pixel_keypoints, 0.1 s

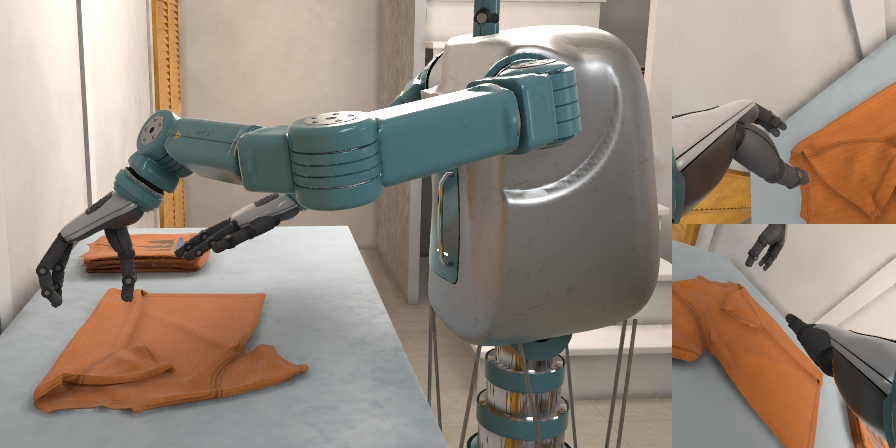R -141 78 1366, -18 97 17, -96 -13 -25, 28, tips 56 104 74, 27 141 100, 5 153 102. L -314 89 1130, -2 98 21, 98 -2 19, 73, tips 15 -6 125, 21 -95 127, 4 -93 125. Base. Camera 1247, 1 -98 -22

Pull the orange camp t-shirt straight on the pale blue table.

R416442521424553522391549523t500500500i500502497m499500500 L280457502318589501250594504t500495499i500503500m500504500
